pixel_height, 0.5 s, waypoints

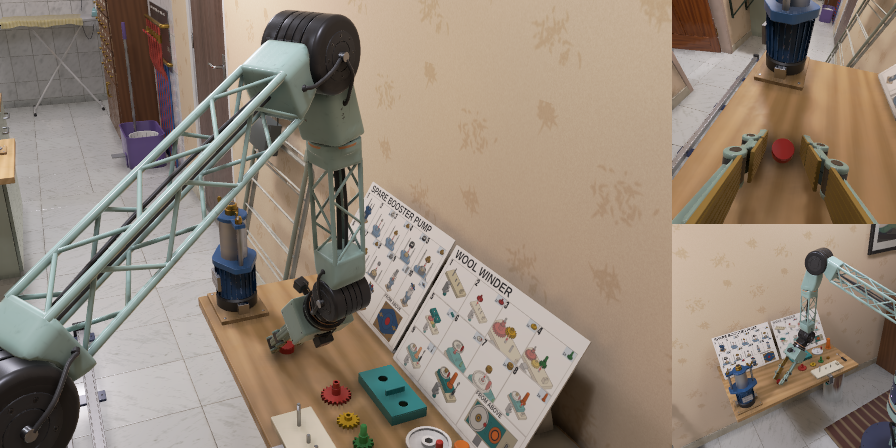R -110 882 1342, -36 71 61, 86 0 51, 54. Base. Camera 913, 0 40 92, 100 0 0

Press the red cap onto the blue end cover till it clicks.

R286339031500500500472 B500500500
